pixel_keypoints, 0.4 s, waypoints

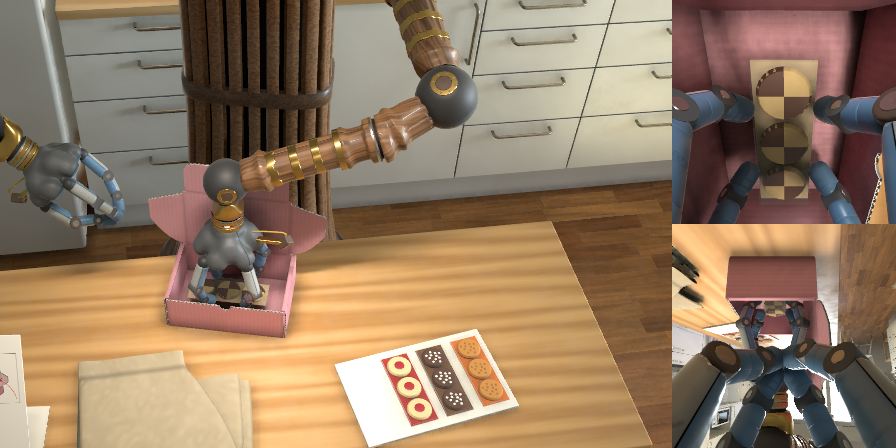R -421 -23 1831, 73 53 43, 55 -83 9, 4, tips 0 -13 178, 13 -2 179, 2 10 178, -11 -1 178. L -208 123 1918, -5 70 71, 63 57 -52, 76, tips 0 48 178, 48 0 178, 1 -47 178, -47 1 178. Base. Camera 2365, 5 -70 -71

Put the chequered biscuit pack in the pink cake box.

R224428500275486500280474500t500503499i496500498m500496498r504500498 L394546513407625515384588510t500490497i485510495m489514495r514490495 B500500500
